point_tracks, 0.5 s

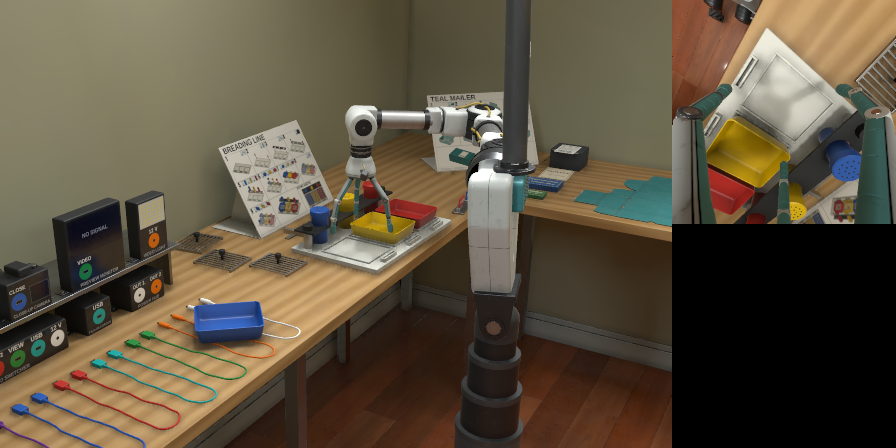R 68 -1 2381, 0 93 36, -91 -15 39, 172, tips 0 -93 200, 80 46 199, -80 46 199. Base. Camera 1794, 0 -93 -35
0: (359.5, 182.8, 2.337)
1: (390.4, 228.0, 2.344)
2: (328.3, 217.7, 2.418)
3: (0.000, -0.093, 0.200)
4: (0.080, 0.046, 0.199)
5: (-0.080, 0.046, 0.199)
base: (0.000, 0.000, 0.000)

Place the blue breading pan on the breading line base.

0: (325.1, 200.3, 2.214)
1: (359.9, 245.7, 2.234)
2: (291.3, 238.8, 2.279)
